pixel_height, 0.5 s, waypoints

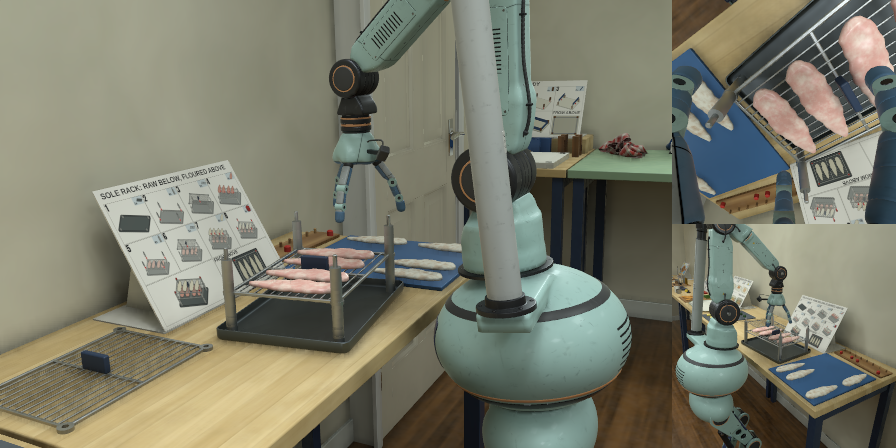R 34 292 1389, 0 100 -1, -100 0 -3, 142, tips 0 -82 146, 71 40 147, -71 41 147. Base. Camera 495, -1 23 97, 100 4 0

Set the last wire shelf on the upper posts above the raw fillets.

R358206203t500500500i500500500m500500500 B507521471
